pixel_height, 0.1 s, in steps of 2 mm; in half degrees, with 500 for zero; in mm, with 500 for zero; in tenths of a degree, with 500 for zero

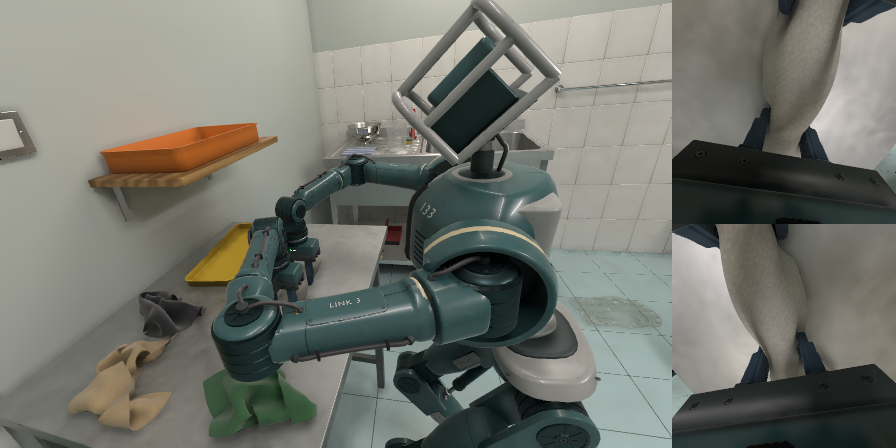R -145 493 718, -1 100 -1, -96 -1 28, 37. L -177 494 605, 0 100 0, 96 0 -27, 38. Base. Camera 1330, -4 42 91, 99 10 0

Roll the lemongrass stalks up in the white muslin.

R301278418500500499496 L284306418500500500496 B500500500
